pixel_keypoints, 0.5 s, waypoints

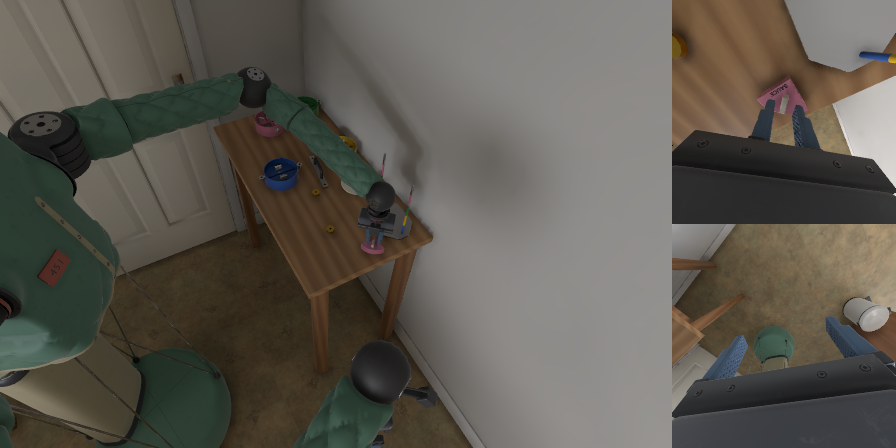R 61 347 755, -2 63 78, 6 78 -63, 110. L 126 50 1340, -2 63 78, 97 20 -13, 26. Base. Camera 1129, 2 -63 -78

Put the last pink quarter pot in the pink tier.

R537746500 L540492512 B500500500
